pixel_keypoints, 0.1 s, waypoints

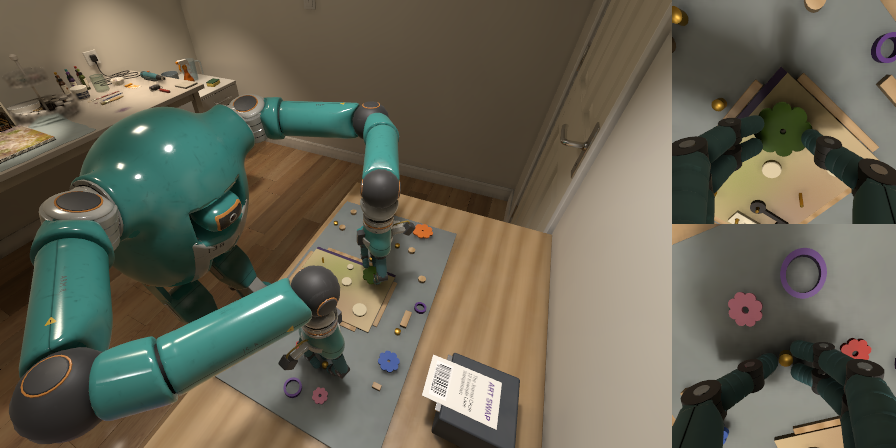R -20 268 621, 4 73 68, -74 -44 52, 11, tips 0 -14 145, 12 14 146, -12 13 146. L 88 109 750, 3 74 67, 20 66 -73, 33, tips 0 24 145, 12 -26 146, -12 -27 147. Base. Camera 641, -3 -74 -67

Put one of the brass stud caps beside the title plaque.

R485658504493712505484700500t500503501i500497501m500498501 L540518511539582516535563503t500496499i500502499m500505498 B500500500
